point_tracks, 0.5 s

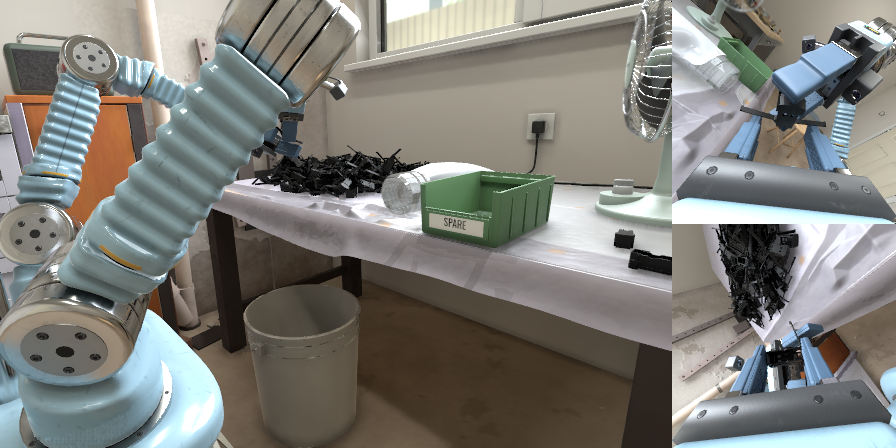R -99 -210 822, -15 43 89, 2 90 -43, 47. L -111 -171 808, 65 30 -70, -61 -34 -72, 60. Camera 817, -4 -97 -25
0: (291.7, 82.8, 0.715)
1: (289.3, 112.8, 0.836)
2: (288.3, 137.6, 0.807)
10: (253.8, 134.0, 0.892)
11: (268.5, 132.5, 0.779)
12: (295.3, 150.9, 0.837)

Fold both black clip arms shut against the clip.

0: (291.7, 82.7, 0.715)
1: (289.2, 114.4, 0.834)
2: (288.3, 135.7, 0.809)
10: (256.1, 122.2, 0.905)
11: (273.8, 120.7, 0.799)
12: (295.3, 136.4, 0.846)
